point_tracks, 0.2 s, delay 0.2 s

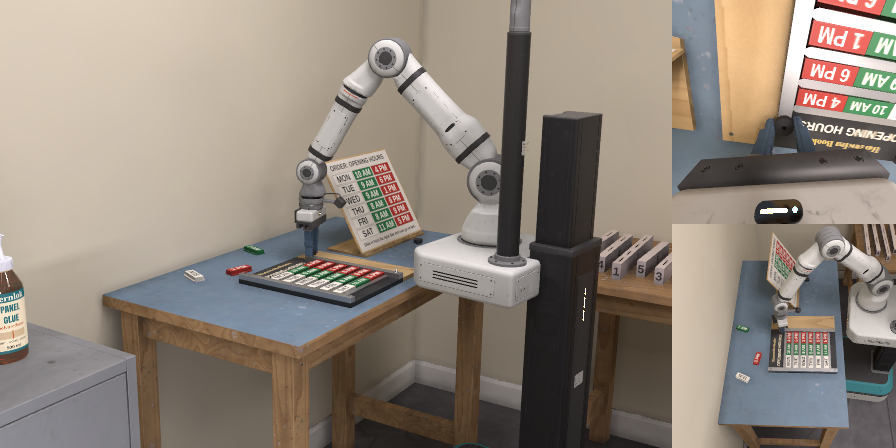R -68 73 2348, -1 97 23, -34 22 -92, 26. Base. Camera 669, 0 -97 -24
0: (310.6, 207.0, 2.320)
1: (313.5, 247.3, 2.369)
2: (307.5, 251.4, 2.327)
base: (0.000, 0.000, 0.000)

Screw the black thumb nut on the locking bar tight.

0: (310.6, 207.0, 2.321)
1: (314.0, 249.2, 2.351)
2: (307.0, 249.7, 2.345)
